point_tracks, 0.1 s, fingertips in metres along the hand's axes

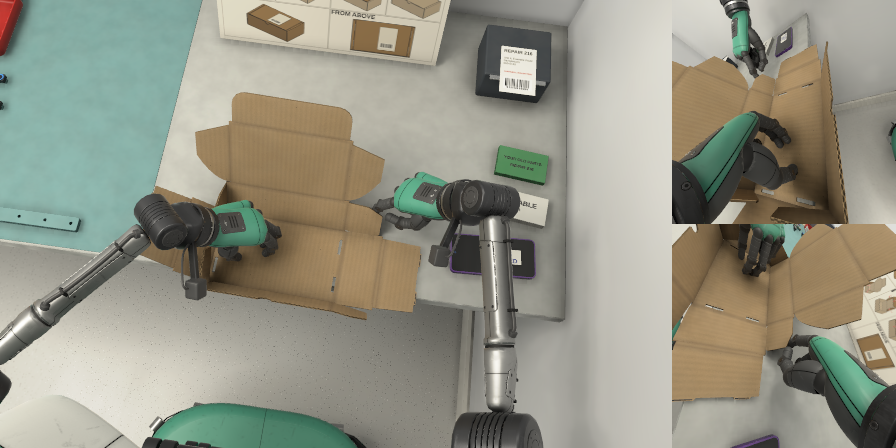R 126 1 1070, 3 39 92, -83 -51 24, 0, tips 32 78 94, 28 110 122, 5 40 64, -10 37 59, -22 38 54. L -143 46 1056, -2 35 94, -94 30 -14, 33, tips 15 -23 124, 24 -70 125, 7 -71 125, -10 -40 66, -21 -39 60. Base. Camera 1829, 3 -34 -94
0: (414.8, 193.2, 0.959)
1: (413.8, 226.4, 1.067)
2: (403.8, 220.4, 1.072)
3 thumb: (0.032, 0.078, 0.094)
4 index: (0.028, 0.110, 0.122)
5 middle: (0.005, 0.040, 0.064)
6 ring: (-0.010, 0.037, 0.059)
7 little: (-0.022, 0.038, 0.054)
10: (241.8, 226.1, 0.944)
11: (234.8, 255.3, 1.053)
12: (265.0, 245.7, 1.060)
13 thumb: (0.015, -0.023, 0.124)
14 index: (0.024, -0.070, 0.125)
15 middle: (0.007, -0.071, 0.125)
16 ring: (-0.010, -0.040, 0.066)
17 little: (-0.021, -0.039, 0.060)
base: (0.000, 0.000, 0.000)

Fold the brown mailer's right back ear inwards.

0: (413.9, 205.0, 0.937)
1: (412.6, 237.9, 1.045)
2: (402.9, 231.1, 1.051)
3 thumb: (0.032, 0.078, 0.095)
4 index: (0.029, 0.110, 0.121)
6 ring: (-0.010, 0.038, 0.059)
7 little: (-0.022, 0.038, 0.055)
10: (241.9, 228.9, 0.954)
11: (234.3, 257.8, 1.062)
12: (264.3, 248.4, 1.070)
13 thumb: (0.014, -0.024, 0.124)
14 index: (0.024, -0.072, 0.126)
15 middle: (0.007, -0.072, 0.125)
16 ring: (-0.010, -0.041, 0.066)
